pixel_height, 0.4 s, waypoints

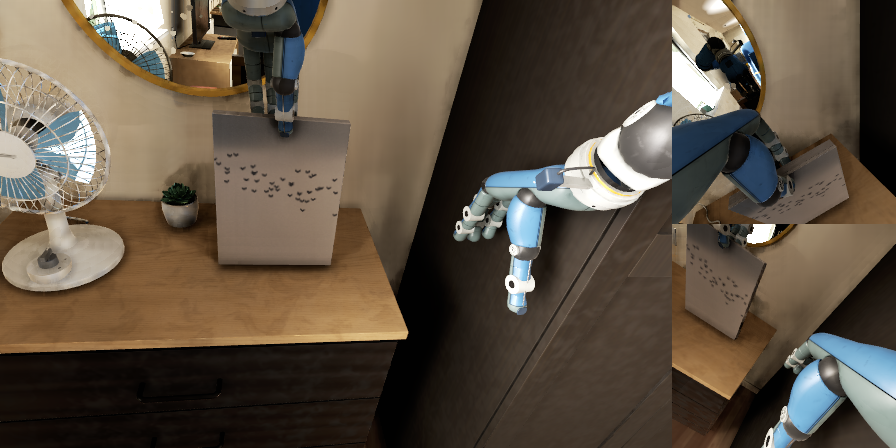R 314 378 526, 0 100 0, -15 0 99, 154, tips 26 -17 196, 37 167 199, 7 168 200, -22 168 194. L -63 235 703, 11 99 0, 10 -1 -99, 17, tips 27 -51 197, 36 -94 199, 7 -93 200, -22 -93 193. Camera 568, 7 54 84, 99 -13 0

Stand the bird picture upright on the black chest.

R489260190500500500500 L283116334502499501486t502477493i500515495m500508497r500502499
